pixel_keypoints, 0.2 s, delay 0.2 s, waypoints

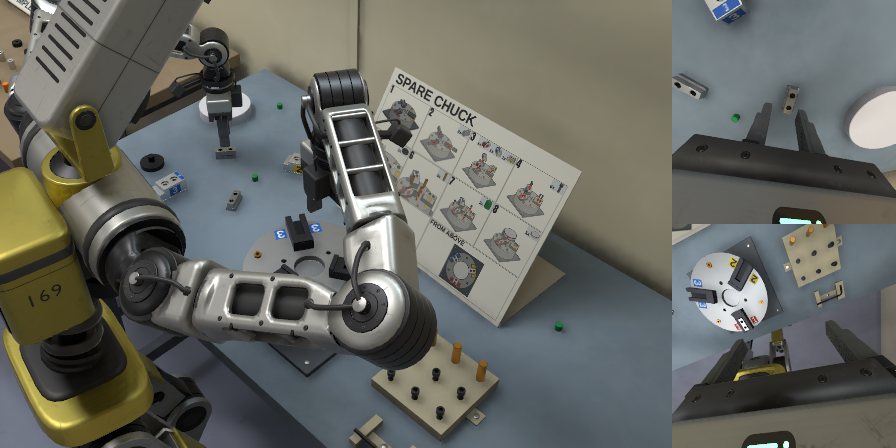R 4 4 1049, 1 73 68, 57 56 -61, 110. L -236 -188 1636, 1 74 67, -11 -67 74, 34. Base. Camera 1032, -1 -74 -68

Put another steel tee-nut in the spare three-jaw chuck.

R501398499 L382295508389356508389378508 B500500500
